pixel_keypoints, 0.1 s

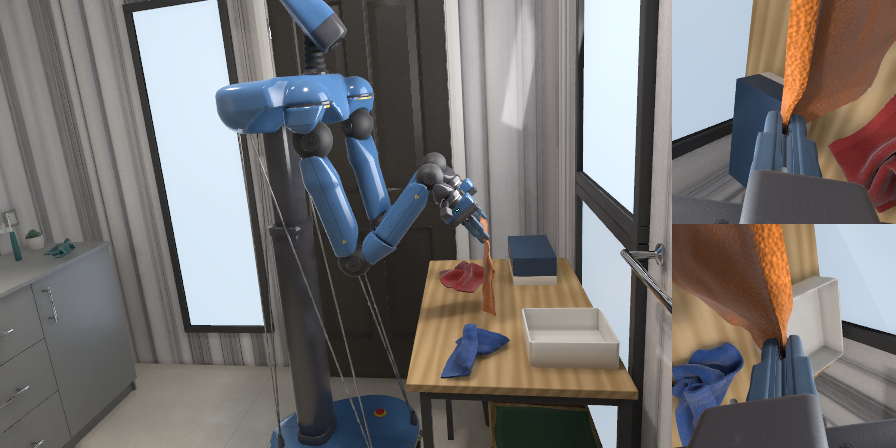R 408 36 1492, 67 74 4, 70 -62 -35, 4. L 459 -23 1703, 68 74 5, -70 62 35, 4. Base. Camera 712, -11 -96 -25

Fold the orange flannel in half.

R628472490654525491660517491 L629447493652492492656488494 B500500500
